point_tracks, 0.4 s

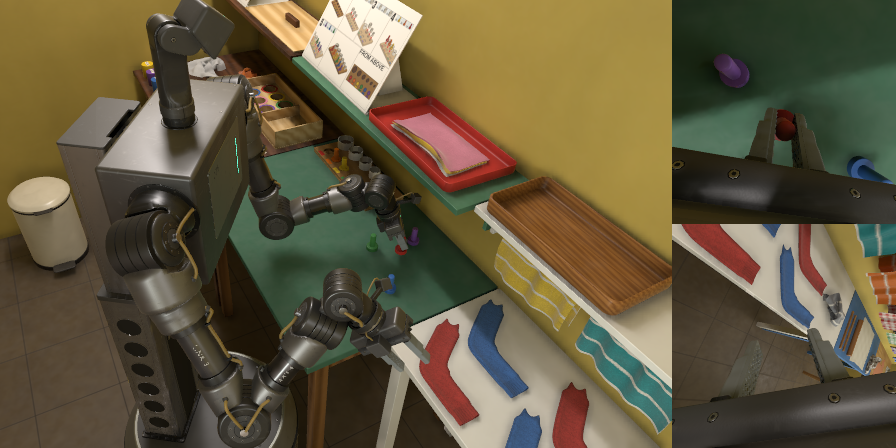R 146 264 1057, 64 66 39, 74 -40 -54, 50. L 199 56 1616, 38 69 62, 3 66 -75, 17. Base. Camera 1155, 5 -75 -66
0: (372.1, 322.7, 1.011)
1: (395.9, 364.0, 1.076)
2: (425.5, 354.5, 1.038)
10: (389.3, 213.4, 1.542)
11: (403.0, 246.1, 1.602)
12: (401.5, 237.5, 1.630)
base: (0.000, 0.000, 0.000)

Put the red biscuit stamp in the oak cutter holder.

0: (372.0, 322.5, 1.011)
1: (395.8, 363.9, 1.076)
2: (425.4, 354.3, 1.038)
10: (378.5, 191.7, 1.573)
11: (392.5, 223.1, 1.639)
12: (390.1, 215.7, 1.664)
